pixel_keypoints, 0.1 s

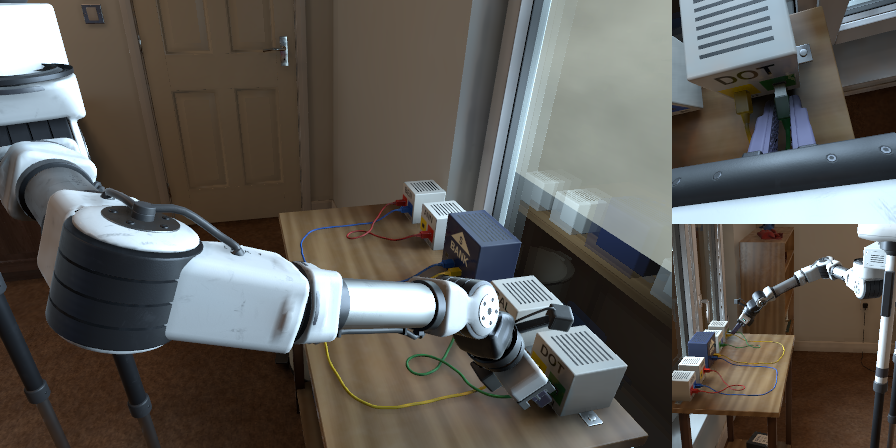R 285 237 617, 61 63 48, 20 47 -86, 14. Base. Camera 538, 0 -88 -47

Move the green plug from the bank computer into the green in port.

R666684502698738492706754512 B500500500
